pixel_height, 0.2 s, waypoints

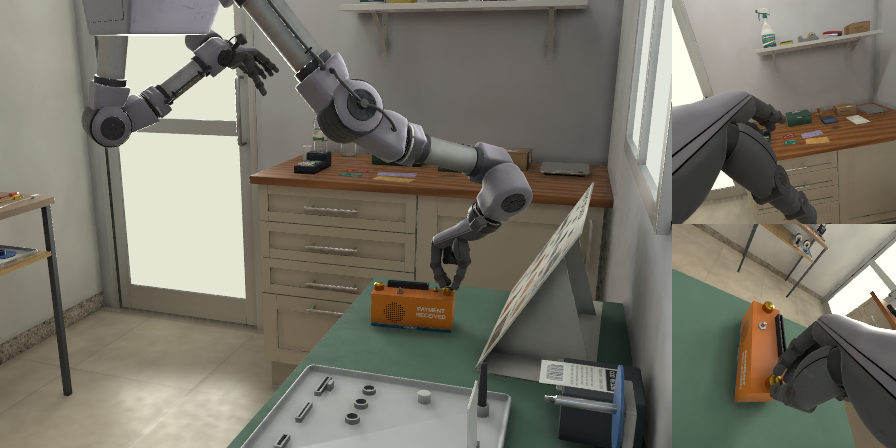R 220 454 1254, 1 100 1, -75 0 67, 8, tips 15 35 124, 21 59 126, 5 57 125, -11 40 66, -27 38 60. L -183 98 1850, 58 77 26, -14 41 -90, 96, tips 15 13 123, 26 -106 124, 5 -107 125, -16 -106 122, -40 -102 103. Base. Camera 550, 0 26 97, 100 1 0

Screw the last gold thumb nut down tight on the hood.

R447284089499504500501t501500500i500500500m500501501r500500500l500500500 L267080452500500500500t499500500i500501500 B500500500
